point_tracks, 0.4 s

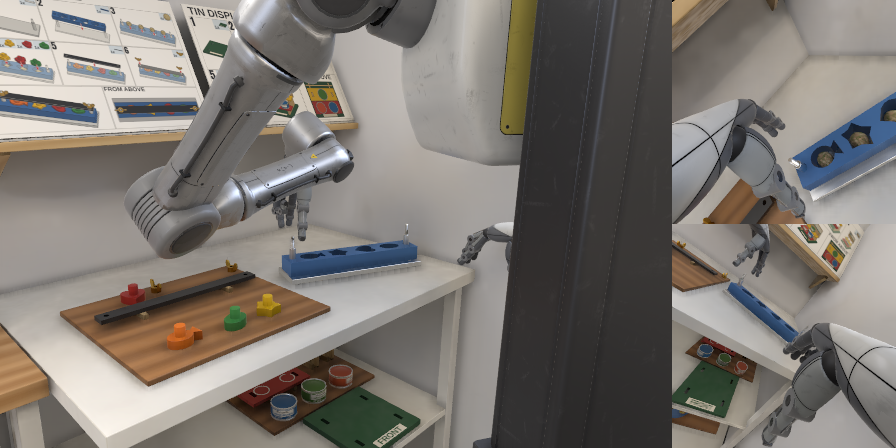R 296 101 1025, -22 84 50, -55 -53 65, 104, tips 9 -10 133, 25 112 135, 7 113 135, -11 113 131. L -89 7 1136, -2 97 26, 43 24 -87, 102, tips 9 7 134, 26 -113 135, 7 -110 136, -11 -43 71. Base. Camera 415, 2 -97 -25
0: (510.4, 223.4, 0.965)
1: (511.3, 294.5, 0.985)
2: (464.3, 257.0, 1.065)
3: (0.009, -0.010, 0.133)
4: (0.025, 0.112, 0.135)
5: (0.007, 0.113, 0.135)
6: (-0.011, 0.113, 0.131)
10: (293.7, 171.3, 1.105)
11: (304.7, 233.6, 1.083)
12: (284.1, 219.8, 1.189)
13: (0.009, 0.007, 0.134)
14: (0.026, -0.113, 0.135)
15: (0.007, -0.110, 0.136)
16: (-0.011, -0.043, 0.071)
base: (0.000, 0.000, 0.000)

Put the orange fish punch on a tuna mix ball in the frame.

0: (510.5, 223.4, 0.965)
1: (511.3, 294.5, 0.985)
2: (464.3, 257.0, 1.065)
10: (285.5, 157.7, 1.068)
11: (294.5, 220.9, 1.053)
12: (278.0, 209.5, 1.145)
13: (0.011, -0.001, 0.134)
14: (0.026, -0.099, 0.136)
15: (0.007, -0.100, 0.136)
